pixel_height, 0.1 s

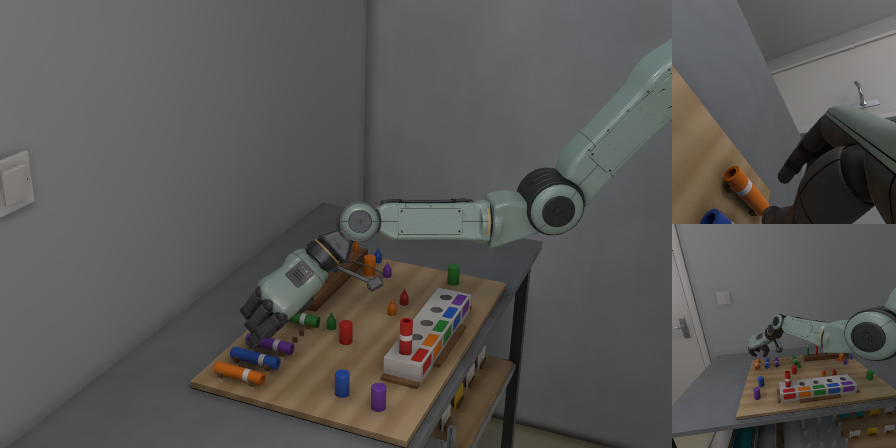R -126 799 1373, -51 83 21, -51 -9 -86, 16, tips 19 32 149, 20 81 151, 8 52 90, -14 49 80. Base. Camera 899, 0 39 92, 100 0 0

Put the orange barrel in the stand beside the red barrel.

R250340093511493508501t500500500i500500500m500500500r500500500 B500500500
